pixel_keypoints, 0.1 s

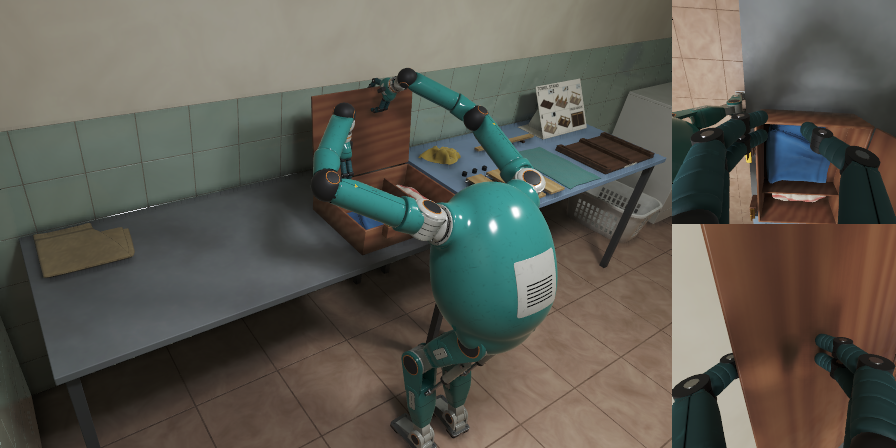R 151 -512 2099, -47 11 88, 26 96 2, 69, tips 0 -44 145, 12 42 147, -12 43 147. L 7 -155 1764, -8 83 55, -55 -49 67, 36, tips 0 27 145, 12 -26 147, -12 -26 146. Base. Camera 1153, 8 -83 -55

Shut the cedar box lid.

R553297498534299498540326498t500508499i500494499m500492499 L504384500498427498505436502t500500500i500500500m500500500
